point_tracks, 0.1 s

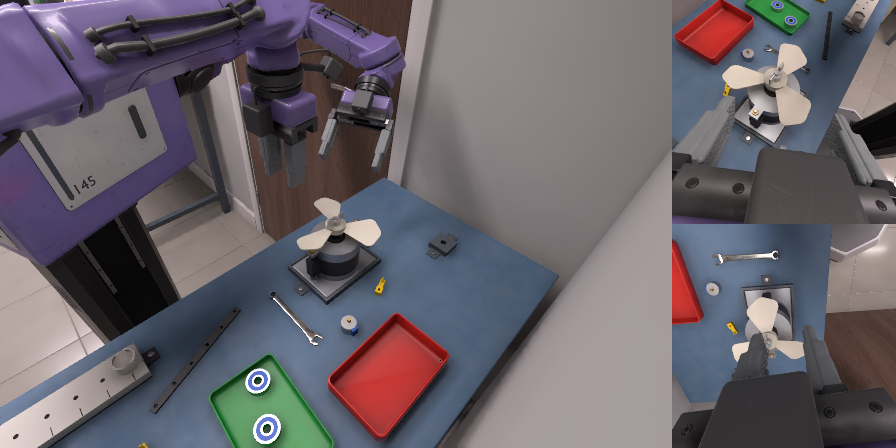R -77 -80 515, -2 73 68, -77 -45 45, 38. L 26 -125 644, -31 94 -13, -93 -27 27, 94. Base. Camera 544, 1 -73 -68
0: (276.1, 90.5, 0.433)
1: (297.4, 177.3, 0.502)
2: (270.5, 162.9, 0.528)
10: (368.0, 99.7, 0.660)
11: (321.2, 150.3, 0.659)
12: (378.0, 163.4, 0.629)
base: (0.000, 0.000, 0.000)

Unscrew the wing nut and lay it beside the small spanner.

0: (294.6, 95.7, 0.445)
1: (300.4, 183.5, 0.506)
2: (298.7, 162.0, 0.548)
10: (368.1, 99.8, 0.660)
11: (321.3, 150.3, 0.660)
12: (378.0, 163.5, 0.629)
